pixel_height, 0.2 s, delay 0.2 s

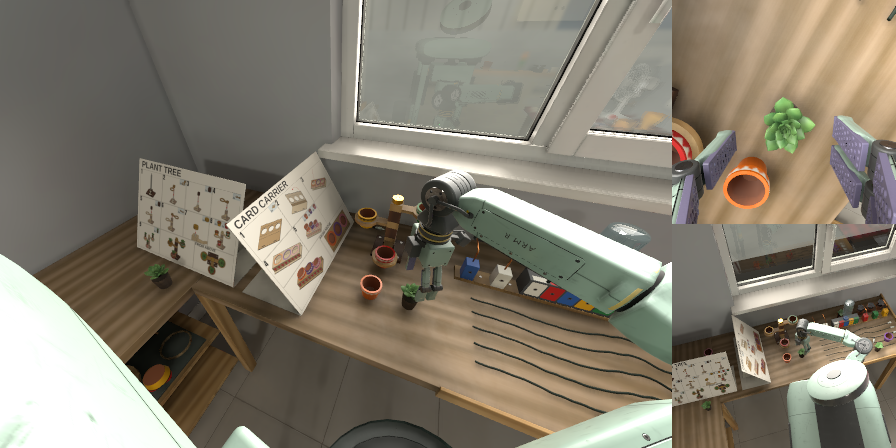R 199 465 352, 0 100 -1, 14 -1 -99, 80. Base. Camera 573, 0 64 77, 100 0 0

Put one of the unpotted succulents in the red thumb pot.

R413289067 B500500500
